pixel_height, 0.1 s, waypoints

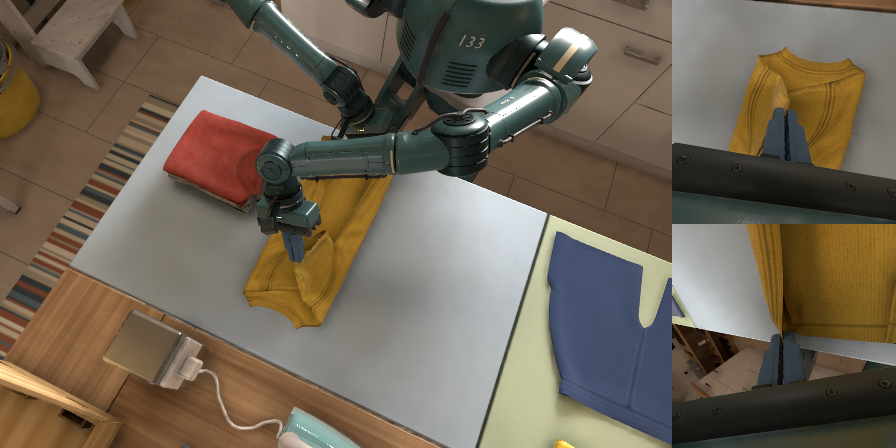R 140 937 549, 54 80 -25, -73 60 33, 2. L -57 886 289, 13 84 -52, -89 33 32, 2. Base. Camera 978, 2 93 37, 100 -2 0

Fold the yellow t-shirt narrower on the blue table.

R384153033496500490498 L286254056499500500498 B500500500
